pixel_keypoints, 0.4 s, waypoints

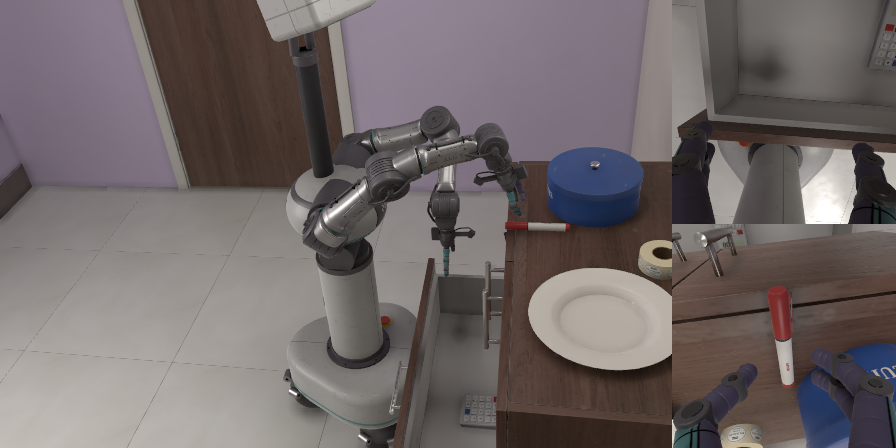R 391 -42 1579, 45 71 53, 21 -67 72, 34, tips 0 -23 96, 8 22 97, -8 22 97. L 288 93 1887, 13 81 57, -22 59 -78, 83, tips 0 50 96, 8 -49 97, -8 -49 97. Camera 1485, -13 -81 -57

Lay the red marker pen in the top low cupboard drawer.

R679433512697507511696480513t500501500i500499500m500499500 L608496500
